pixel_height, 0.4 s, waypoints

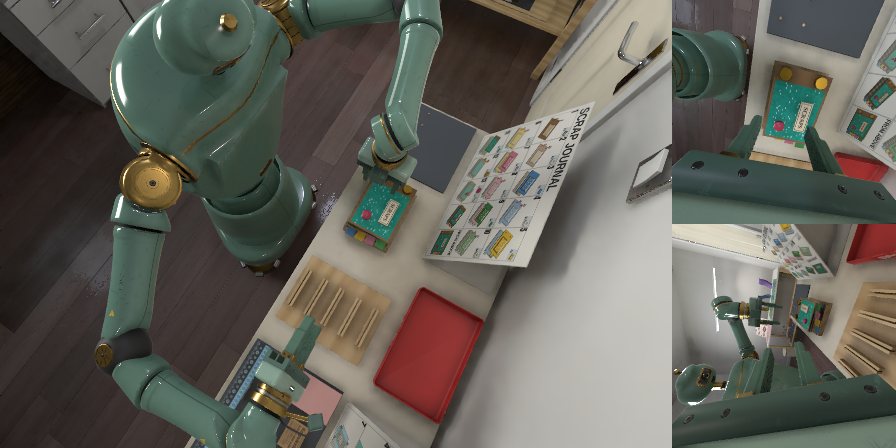R -49 698 24, 46 21 86, 24 90 -35, 30. L 100 753 347, -1 100 0, 87 1 -49, 60. Base. Camera 920, 0 95 31, 100 0 0

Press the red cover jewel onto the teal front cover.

done
